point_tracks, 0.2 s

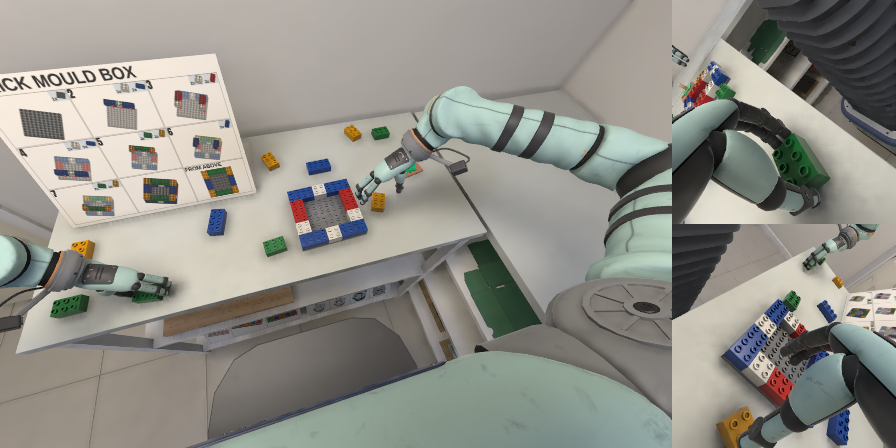R 101 -68 548, -4 49 87, -95 24 -18, 78, tips 13 -6 105, 20 84 105, 5 85 105. L -382 137 491, -4 48 87, -99 10 -10, 52, tips 13 -9 105, 20 -74 106, 5 -72 105. Base. Head -15 53. Camera 530, 4 -49 -87
0: (393.1, 153.8, 0.443)
1: (399.7, 188.2, 0.557)
2: (359.4, 197.8, 0.539)
3: (0.013, -0.006, 0.105)
4: (0.020, 0.084, 0.105)
5: (0.005, 0.085, 0.105)
10: (96.3, 272.6, 0.386)
11: (126.1, 293.1, 0.487)
12: (164.0, 288.4, 0.494)
13: (0.013, -0.009, 0.105)
14: (0.020, -0.074, 0.106)
15: (0.005, -0.072, 0.105)
base: (0.000, 0.000, 0.000)
head: (-0.270, 0.919)

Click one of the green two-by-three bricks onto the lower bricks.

0: (393.0, 153.8, 0.443)
1: (399.6, 188.2, 0.557)
2: (359.3, 197.8, 0.539)
5: (0.005, 0.086, 0.105)
10: (96.4, 272.8, 0.386)
11: (127.1, 293.1, 0.488)
12: (162.9, 288.7, 0.495)
13: (0.013, -0.010, 0.105)
14: (0.020, -0.072, 0.106)
15: (0.005, -0.067, 0.105)
